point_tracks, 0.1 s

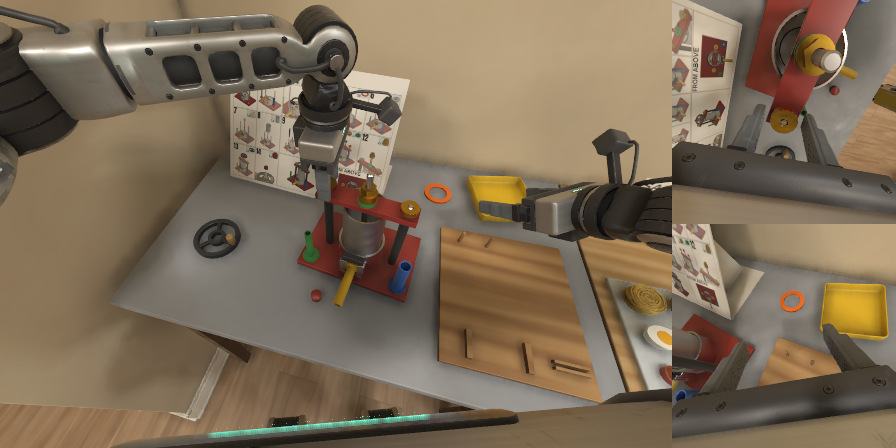R 306 -41 468, -23 -18 96, 95 -24 18, 90. L -13 -71 460, 0 59 81, -23 79 -58, 44. Base. Head -4 54. Camera 529, 0 -59 -81
0: (587.2, 208.3, 0.353)
1: (482.9, 206.8, 0.458)
2: (535.4, 192.4, 0.478)
10: (325.2, 118.6, 0.364)
11: (322.6, 195.4, 0.442)
12: (331.8, 169.2, 0.479)
base: (0.000, 0.000, 0.000)
head: (-0.069, 0.936)

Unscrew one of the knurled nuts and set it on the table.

10: (325.8, 118.8, 0.364)
11: (313.7, 191.8, 0.447)
12: (340.1, 172.5, 0.474)
